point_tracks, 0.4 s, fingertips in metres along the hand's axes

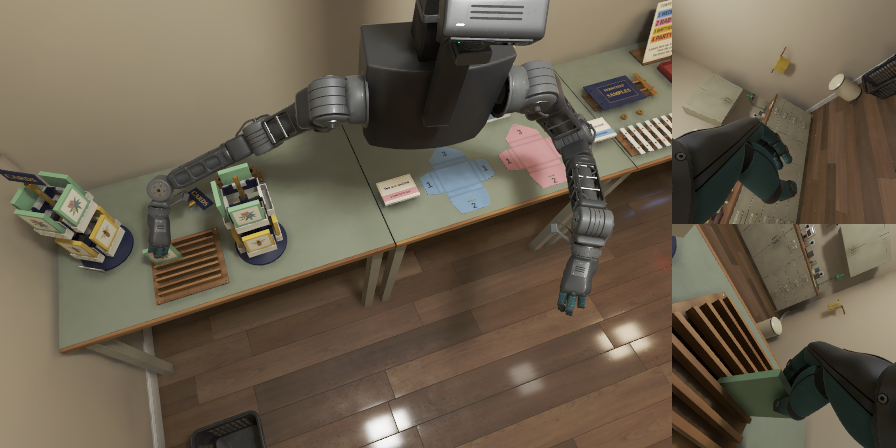R -588 84 1322, -49 55 68, 31 83 -46, 9, tips 15 35 125, 24 60 126, 6 59 126, -10 41 62. L 608 207 1048, 25 77 59, 54 -61 57, 24, tips 15 -27 125, 24 -66 126, 6 -66 125, -10 -40 66. Base. Camera 1311, -1 -47 -88
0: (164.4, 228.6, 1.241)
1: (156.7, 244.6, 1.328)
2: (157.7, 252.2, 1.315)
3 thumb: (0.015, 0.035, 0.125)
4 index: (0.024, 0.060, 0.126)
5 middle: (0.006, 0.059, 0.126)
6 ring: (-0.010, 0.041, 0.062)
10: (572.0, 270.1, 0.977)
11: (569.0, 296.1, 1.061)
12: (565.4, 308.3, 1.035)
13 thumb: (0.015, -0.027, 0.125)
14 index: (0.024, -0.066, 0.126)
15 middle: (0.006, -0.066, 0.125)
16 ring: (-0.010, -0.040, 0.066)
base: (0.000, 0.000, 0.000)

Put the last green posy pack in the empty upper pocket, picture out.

0: (158.2, 218.6, 1.160)
1: (150.5, 238.3, 1.244)
2: (151.5, 243.7, 1.235)
3 thumb: (0.016, 0.051, 0.120)
4 index: (0.023, 0.052, 0.123)
5 middle: (0.006, 0.049, 0.122)
6 ring: (-0.010, 0.042, 0.057)
10: (571.8, 270.0, 0.977)
11: (568.8, 296.0, 1.061)
12: (565.3, 308.3, 1.035)
15 middle: (0.006, -0.067, 0.125)
